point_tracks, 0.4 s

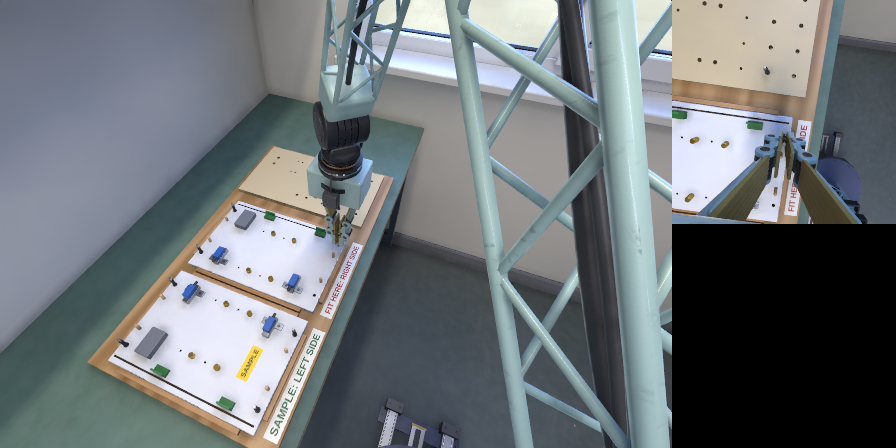R 9 31 843, 0 63 78, 93 29 -24, 6. Camera 750, 0 -63 -78
0: (338.7, 203.6, 0.749)
1: (333.7, 233.2, 0.846)
2: (342.9, 236.2, 0.839)

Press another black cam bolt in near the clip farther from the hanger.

0: (338.6, 207.1, 0.759)
1: (334.7, 236.3, 0.854)
2: (341.7, 238.6, 0.850)
